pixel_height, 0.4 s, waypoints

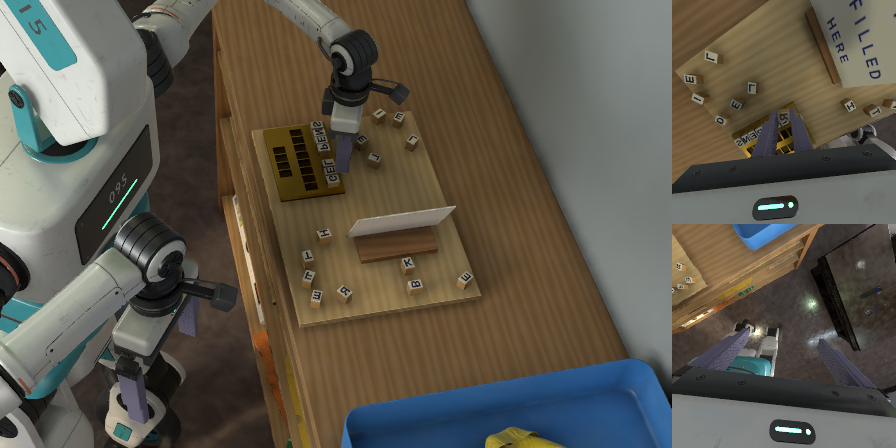R -142 1197 705, 0 100 0, -37 0 -93, 128. L 108 1428 1286, 0 100 0, -14 0 -99, 21. Base. Camera 1507, 5 78 62, 100 -7 0

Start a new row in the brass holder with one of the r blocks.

L320164077499588500479 B500500500
